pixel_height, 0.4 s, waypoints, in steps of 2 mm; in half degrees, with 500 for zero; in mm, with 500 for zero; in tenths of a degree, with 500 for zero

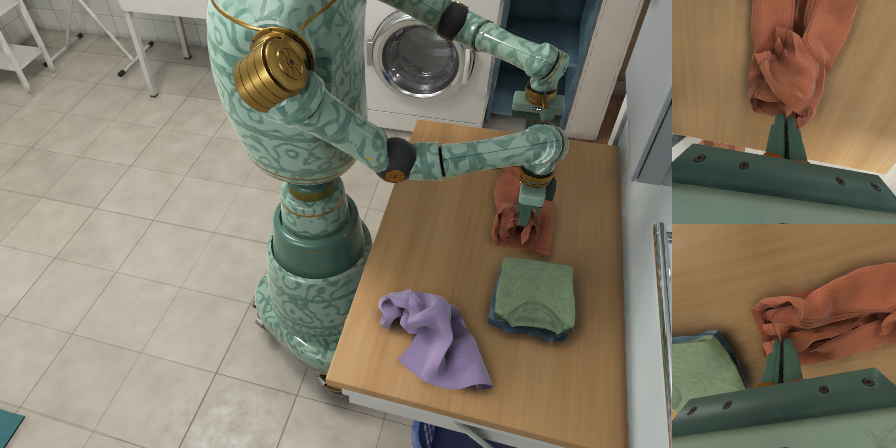R 356 931 859, 0 100 1, 28 0 96, 2. L 423 911 1107, 0 100 -1, -96 0 29, 2. Base. Camera 1790, -5 73 68, 100 6 0

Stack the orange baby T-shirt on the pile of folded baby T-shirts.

R520224419500500500502 L527140431500500500498
